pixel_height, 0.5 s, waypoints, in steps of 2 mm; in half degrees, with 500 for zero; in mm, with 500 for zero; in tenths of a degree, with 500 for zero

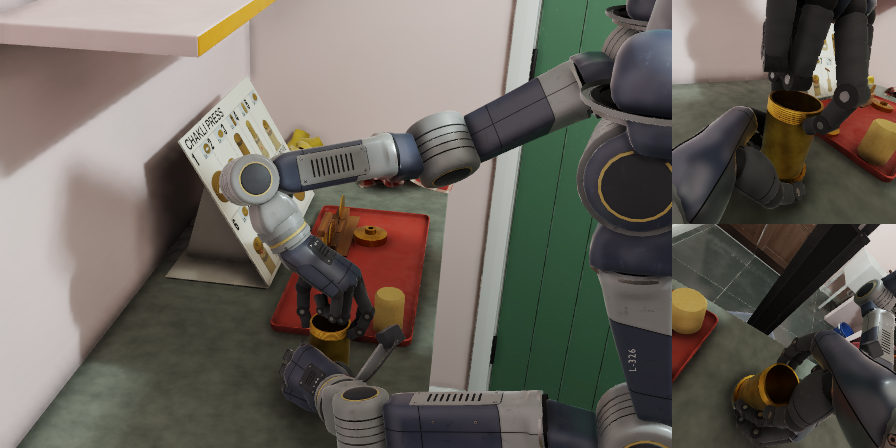R 11 602 925, 0 100 0, 96 0 -27, 51, tips 15 11 124, 24 78 125, 6 78 125, -10 40 65, -22 39 58. L 14 684 927, 26 61 75, 84 23 -49, 58, tips 15 -11 124, 21 -83 126, 4 -83 125, -12 -83 121, -28 -80 109. Base. Camera 1511, 1 44 90, 100 -3 0

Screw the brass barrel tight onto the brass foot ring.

R331323453500529500483t502531494i499485498m499485497r500500494l501501495 L331370413500500500485t498487499i500505500m500502500r500502500l500500500
